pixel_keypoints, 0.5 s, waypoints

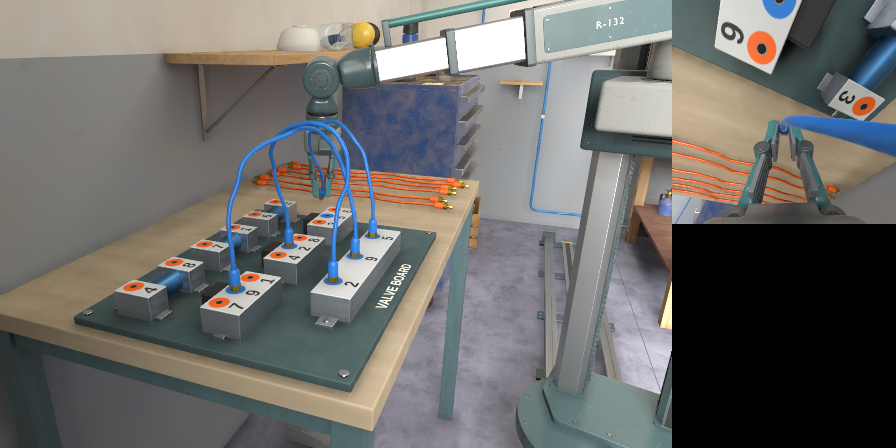R -30 -73 1055, -2 89 45, -99 4 -12, 12. Base. Camera 355, 0 -94 -34

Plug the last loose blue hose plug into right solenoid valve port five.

R501333490501424424491423431 B500500500
